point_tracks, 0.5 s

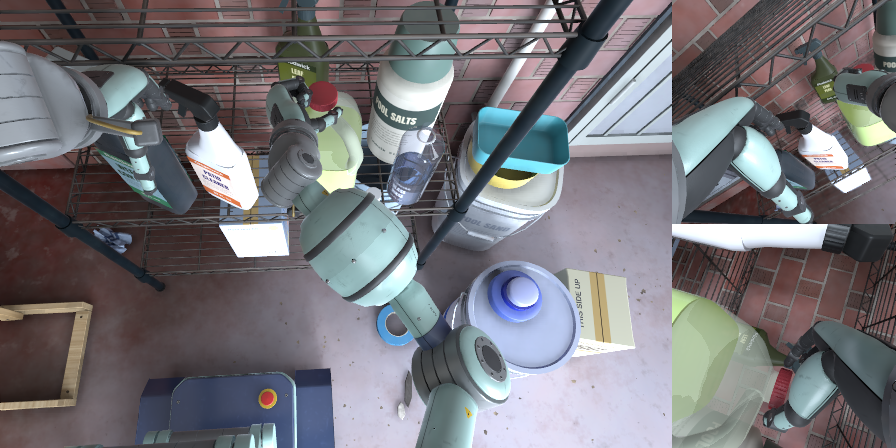R -32 -204 668, 56 -49 67, -78 -59 22, 42, tips 14 7 124, 14 85 125, 6 44 68, -10 42 60. L -217 -99 484, -4 39 92, 6 92 -38, 96, tips 15 12 123, 21 -106 124, 4 -106 125, -13 -107 122. Camera 793, 4 -39 -92
0: (266.6, 122.3, 0.587)
1: (330.3, 109.0, 0.661)
2: (301.4, 89.3, 0.675)
3: (0.014, 0.007, 0.124)
4: (0.014, 0.085, 0.125)
5: (0.006, 0.044, 0.068)
6: (-0.010, 0.042, 0.060)
10: (103.9, 65.7, 0.373)
11: (147.3, 183.4, 0.461)
12: (158.4, 101.4, 0.506)
13: (0.015, 0.012, 0.123)
14: (0.021, -0.106, 0.124)
15: (0.004, -0.106, 0.125)
16: (-0.013, -0.107, 0.122)

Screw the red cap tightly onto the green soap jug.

0: (303.5, 137.4, 0.579)
1: (336.0, 102.6, 0.665)
2: (300.4, 96.6, 0.667)
3: (0.015, 0.009, 0.124)
4: (0.015, 0.084, 0.125)
5: (0.006, 0.044, 0.074)
6: (-0.010, 0.041, 0.065)
10: (104.0, 66.2, 0.373)
11: (147.3, 183.7, 0.462)
12: (158.4, 101.7, 0.506)
